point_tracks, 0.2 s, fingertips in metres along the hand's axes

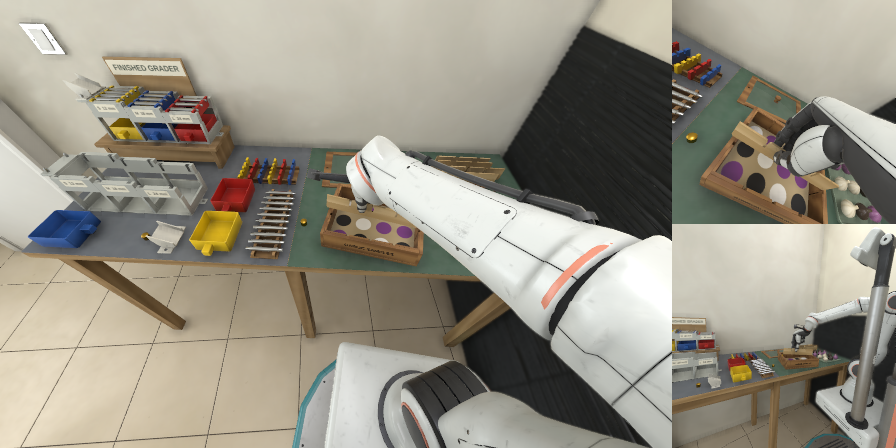R 73 -53 669, -3 55 84, 25 -81 53, 0, tips 22 57 176, 34 76 178, 9 77 178, -14 60 79, -31 59 72. Base. Camera 614, 0 -64 -77
0: (368.4, 171.2, 0.568)
1: (361.4, 206.1, 0.664)
2: (362.8, 200.4, 0.674)
3 thumb: (0.022, 0.057, 0.176)
4 index: (0.034, 0.076, 0.178)
5 middle: (0.009, 0.077, 0.178)
6 ring: (-0.014, 0.060, 0.079)
7 little: (-0.031, 0.059, 0.072)
base: (0.000, 0.000, 0.000)

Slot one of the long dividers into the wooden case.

0: (370.7, 172.6, 0.571)
1: (363.8, 207.4, 0.665)
2: (365.2, 201.7, 0.676)
3 thumb: (0.024, 0.084, 0.166)
4 index: (0.031, 0.063, 0.172)
5 middle: (0.008, 0.064, 0.171)
6 ring: (-0.014, 0.061, 0.079)
7 little: (-0.030, 0.059, 0.073)
